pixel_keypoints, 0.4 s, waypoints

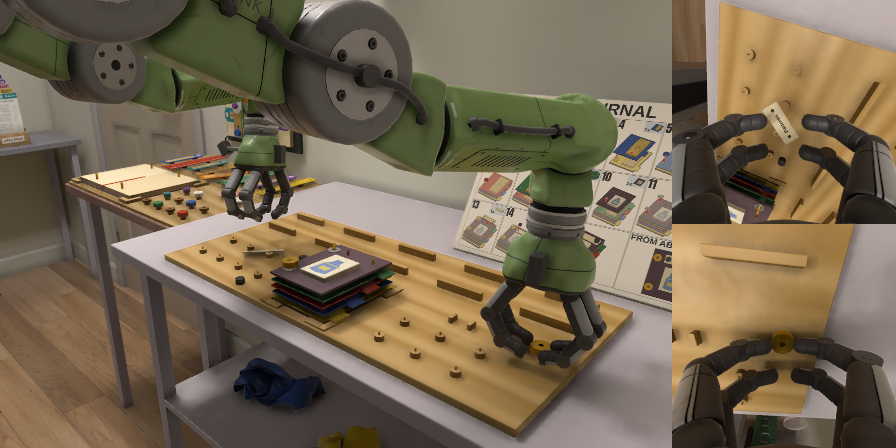R 234 154 655, -4 96 26, 79 19 -58, 20, tips 18 -19 131, 18 17 131, -18 15 130, -18 -14 130. L -137 -6 992, -5 99 14, 49 -10 86, 33, tips 19 25 131, 18 -25 131, -18 -24 131, -18 24 130. Base. Camera 1183, -2 -94 -33

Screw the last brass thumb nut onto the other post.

R712548499688688492708698506t500503499i500495498m500498499r500502499 L422393492430493496423499483t500500500i500500500m500500499r500500500
